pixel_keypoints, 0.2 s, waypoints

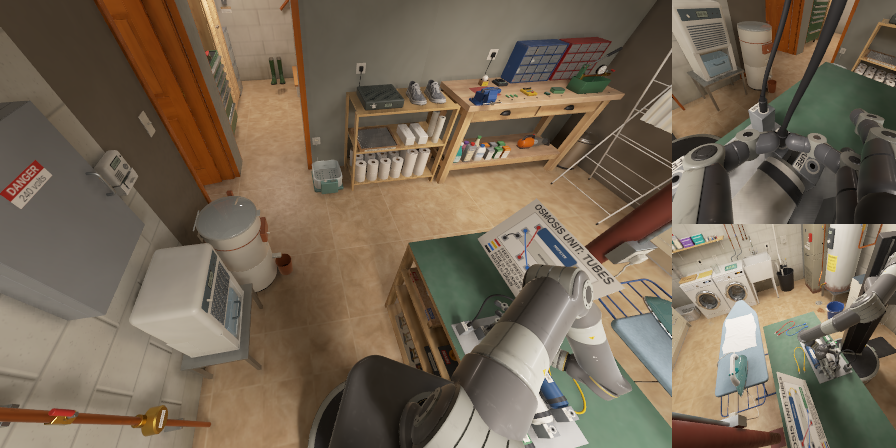R 556 376 881, -63 -17 76, 69 -58 44, 6, tips 0 -17 158, 30 94 176, 0 12 160, -30 94 177. Base. Camera 997, 0 -65 -76

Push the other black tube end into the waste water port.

R691682508651657510652653504t500515491m500477485r500500500 B501500501
